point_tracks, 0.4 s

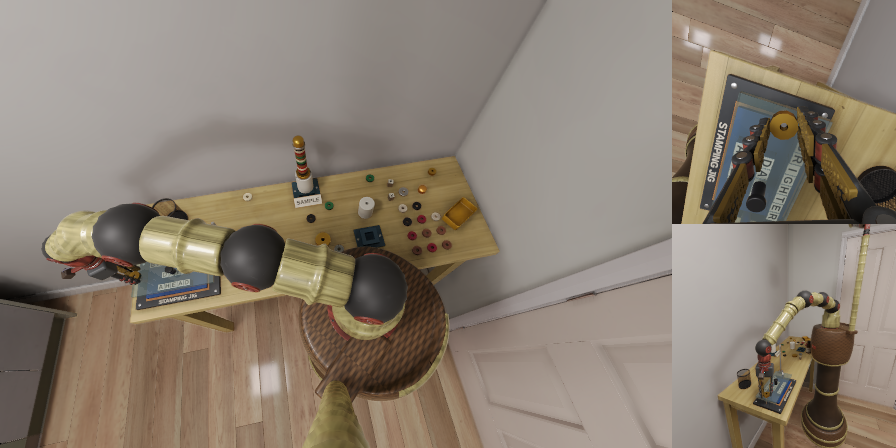R -707 178 992, 0 43 90, -53 -77 36, 33. Camera 1070, 1 -43 -90
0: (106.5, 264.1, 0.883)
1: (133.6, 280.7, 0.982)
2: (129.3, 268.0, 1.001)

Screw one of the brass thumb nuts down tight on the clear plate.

0: (107.0, 264.0, 0.885)
1: (129.4, 284.2, 0.979)
2: (134.6, 264.9, 1.008)
